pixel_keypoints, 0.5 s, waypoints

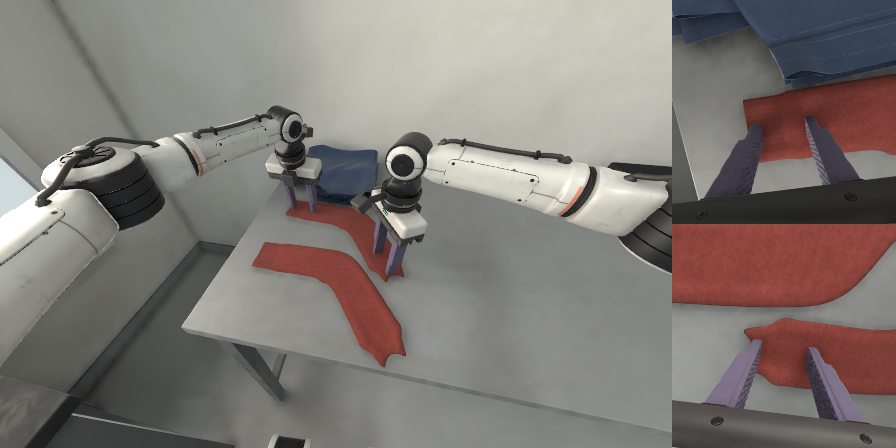R 115 82 531, 0 73 68, -31 -65 69, 54. L -97 -55 673, 4 59 81, 97 18 -18, 51. Base. Head 6 43. Camera 439, 0 -73 -68

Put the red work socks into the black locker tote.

R555497510554569513540536503 L460429507478476506456471506 E501500
